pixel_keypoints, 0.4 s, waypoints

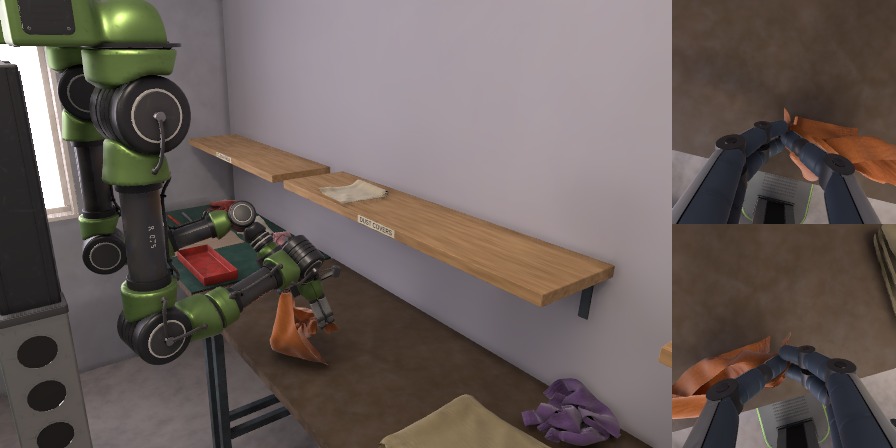R -30 238 1301, 32 84 43, 38 31 -87, 0, tips 0 -6 143, 12 4 144, -12 7 145. L -147 178 1472, 25 81 53, 68 24 -69, 0, tips 0 5 146, 12 -4 146, -12 -6 148. Base. Camera 1607, 0 -94 -33

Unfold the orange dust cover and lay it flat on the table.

R470559458488613465493621459t500508496i500496498m500491496 L428517474447568479443564479t500481491i500512494m500517492 B500500500
